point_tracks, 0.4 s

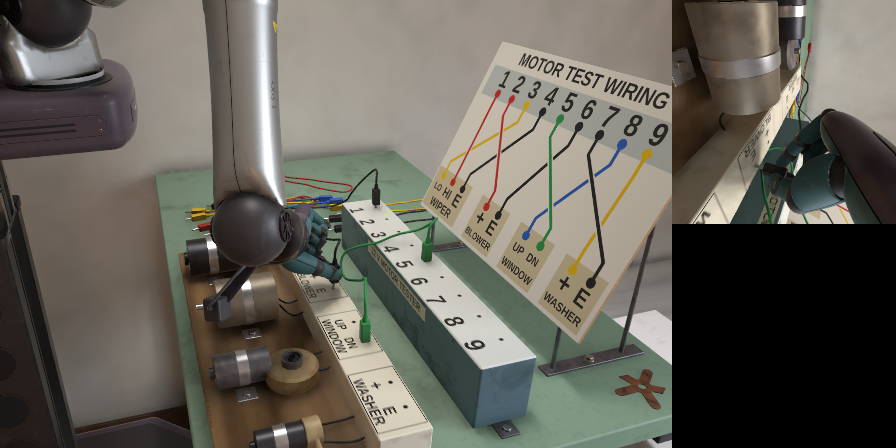R -7 61 810, 67 43 60, -47 -38 80, 0, tips 17 37 123, 16 58 124, 7 45 62, -10 44 55, -22 42 51. Base. Camera 489, 0 -90 -43
0: (263.9, 231.0, 0.738)
1: (333.0, 271.3, 0.802)
2: (326.2, 264.8, 0.818)
3: (0.017, 0.037, 0.123)
4: (0.016, 0.058, 0.124)
5: (0.007, 0.045, 0.062)
6: (-0.010, 0.044, 0.055)
7: (-0.022, 0.042, 0.051)
base: (0.000, 0.000, 0.000)

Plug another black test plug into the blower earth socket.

0: (264.2, 231.5, 0.738)
1: (333.3, 271.8, 0.802)
2: (326.5, 265.3, 0.818)
3: (0.018, 0.057, 0.115)
4: (0.020, 0.037, 0.115)
5: (0.007, 0.046, 0.063)
7: (-0.021, 0.042, 0.051)
